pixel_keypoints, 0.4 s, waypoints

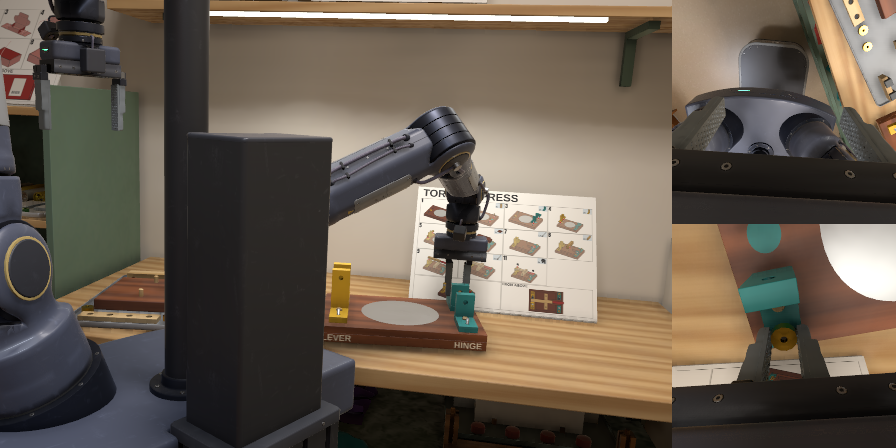R 263 145 1364, -5 98 19, -99 -8 15, 24. L -403 -162 994, -4 98 17, 64 -10 76, 110. Base. Camera 436, 4 -98 -17

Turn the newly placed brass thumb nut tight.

R623516500631598499604595501 L246232500
